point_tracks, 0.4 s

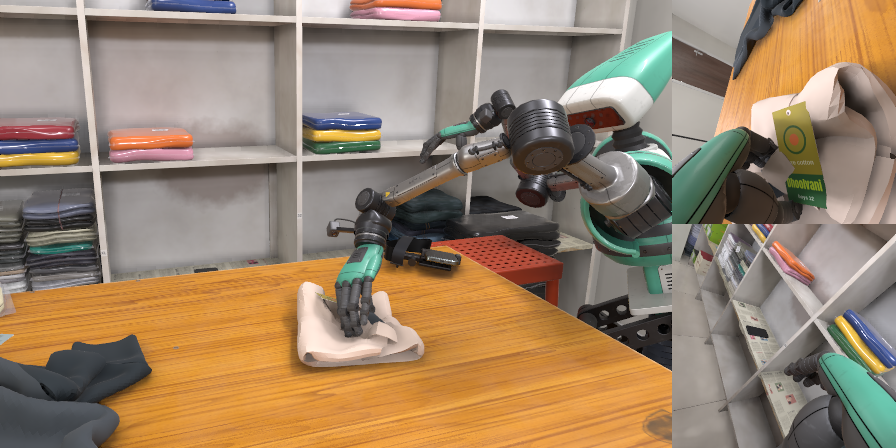R 294 -161 1624, -20 91 35, -89 -32 32, 96, tips 15 -12 123, 21 106 124, 4 106 125, -13 107 122, -28 104 102. L 49 177 1083, 24 97 6, 59 -19 78, 46, tips 15 -27 126, 20 -89 128, 4 -88 126, -12 -99 121, -27 -99 105. Camera 484, 1 -96 -27
0: (454.4, 121.5, 1.582)
1: (463.0, 170.4, 1.605)
2: (422.7, 158.3, 1.643)
3: (0.015, -0.012, 0.123)
4: (0.021, 0.106, 0.124)
5: (0.004, 0.106, 0.125)
6: (-0.013, 0.107, 0.122)
7: (-0.028, 0.104, 0.102)
10: (346.3, 256.6, 1.076)
11: (371.9, 314.5, 1.109)
12: (351.5, 326.2, 1.057)
13: (0.015, -0.027, 0.126)
14: (0.020, -0.089, 0.128)
15: (0.004, -0.088, 0.126)
16: (-0.012, -0.099, 0.121)
17: (-0.027, -0.099, 0.105)

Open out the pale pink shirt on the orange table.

0: (454.1, 121.7, 1.581)
1: (462.8, 170.6, 1.605)
2: (422.5, 158.5, 1.642)
10: (354.9, 264.7, 1.050)
11: (376.8, 323.0, 1.085)
12: (371.2, 331.4, 1.050)
13: (0.016, -0.033, 0.122)
14: (0.021, -0.067, 0.124)
15: (0.004, -0.065, 0.124)
16: (-0.012, -0.075, 0.121)
17: (-0.027, -0.077, 0.109)
